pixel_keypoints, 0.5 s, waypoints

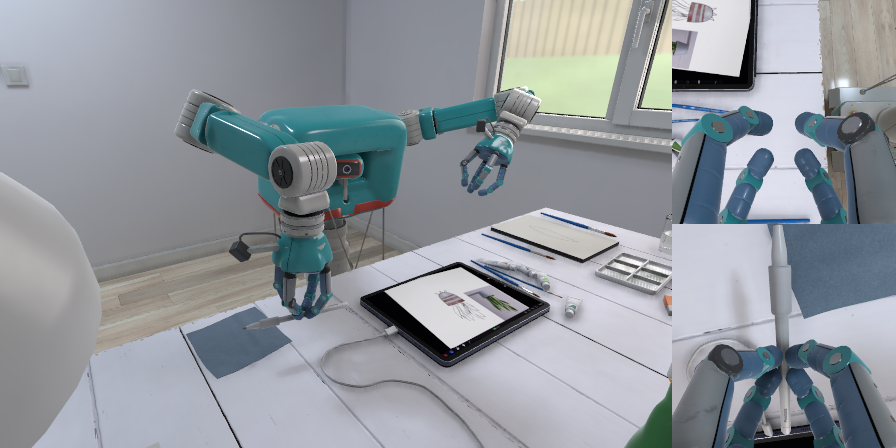R -51 128 597, -3 94 34, 40 -30 87, 8, tips 0 -11 122, 11 0 122, 0 11 122, -11 0 122. L 318 -86 913, -51 86 -4, -86 -50 11, 27, tips 0 20 123, 20 0 123, 0 -20 123, -21 0 123. Camera 403, 0 -93 -36

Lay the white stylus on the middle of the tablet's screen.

R581484620573589620576581605t500505498i493500496m500492496r508500496 L662376500628436499644449500t500500500i500500500m500500500r500500500
